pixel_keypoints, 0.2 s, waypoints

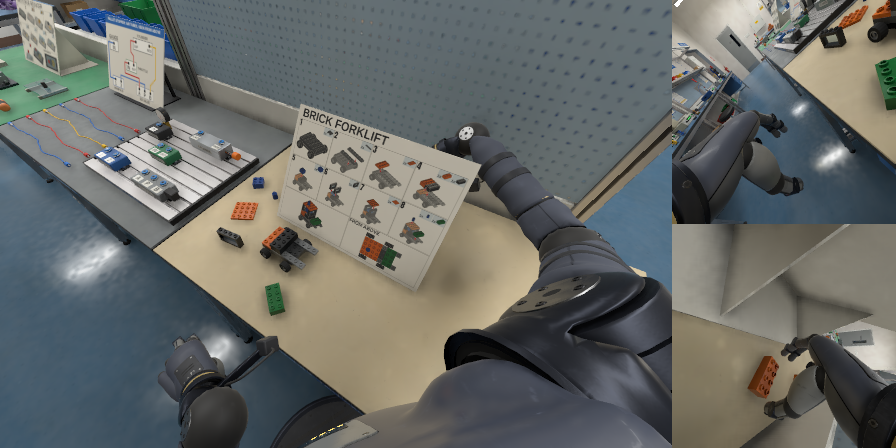R 184 -112 772, -17 20 96, -93 28 -23, 77, tips 15 1 124, 24 93 125, 6 93 125, -10 40 66, -21 39 60. L -248 271 516, -16 53 83, 77 60 -23, 75, tips 15 -2 124, 24 -92 126, 7 -92 125, -10 -40 66, -21 -39 60. Base. Head -28 50. Camera 1367, 0 -64 -77

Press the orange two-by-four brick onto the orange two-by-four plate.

R581416500576435500547447500t500500500i500500500m500500500r500500500l500500500 L354696499388731501358682498t500500500i500500500m500499500r500500500l500500499 B500500500 E500500
